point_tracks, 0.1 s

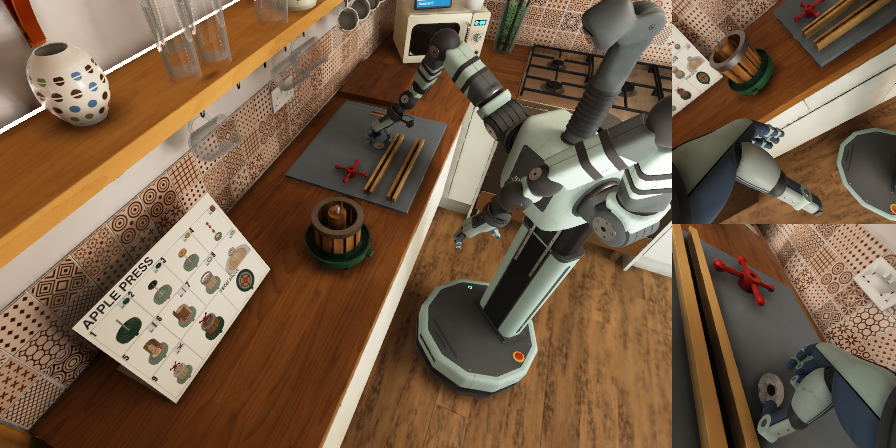R 169 -323 1502, -3 72 70, -99 5 -9, 33, tips 13 8 92, 13 71 93, 5 37 62, -9 34 55. L 381 37 1004, 40 54 74, 91 -13 -40, 81, tips 13 10 103, 18 -89 104, 3 -89 105, -11 -90 102. Base. Camera 941, -1 -66 -75
0: (380.4, 115.0, 1.418)
1: (383.6, 142.3, 1.504)
2: (370.6, 142.7, 1.499)
3: (0.013, 0.008, 0.092)
4: (0.013, 0.071, 0.093)
5: (0.005, 0.037, 0.062)
6: (-0.009, 0.034, 0.055)
10: (471.2, 211.6, 0.915)
11: (497.2, 234.7, 0.984)
12: (457.5, 238.9, 1.024)
13: (0.013, 0.010, 0.103)
14: (0.018, -0.089, 0.104)
15: (0.003, -0.089, 0.105)
16: (-0.011, -0.090, 0.102)
base: (0.000, 0.000, 0.000)

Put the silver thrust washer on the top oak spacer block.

0: (380.4, 116.7, 1.423)
1: (383.6, 143.7, 1.509)
2: (370.7, 144.2, 1.505)
3: (0.013, 0.008, 0.091)
6: (-0.008, 0.034, 0.055)
10: (471.4, 211.8, 0.915)
11: (497.4, 234.8, 0.984)
12: (457.7, 239.0, 1.024)
